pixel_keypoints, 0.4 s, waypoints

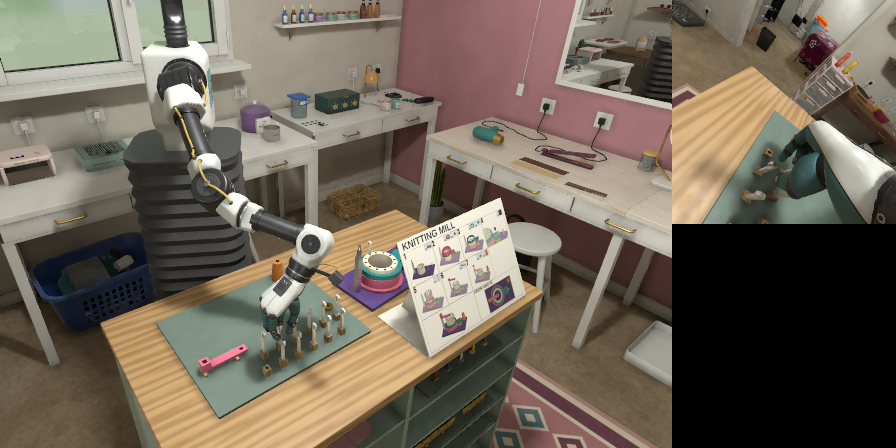R -122 250 1075, -2 85 52, -77 32 -55, 6, tips 15 32 124, 16 62 125, 6 44 74, -10 40 66, -21 39 59. Base. Camera 1672, 2 -86 -51

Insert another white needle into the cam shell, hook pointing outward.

R444608506452663506441673503t500499500i499500500m500500499r500500500l500500501 B500500500
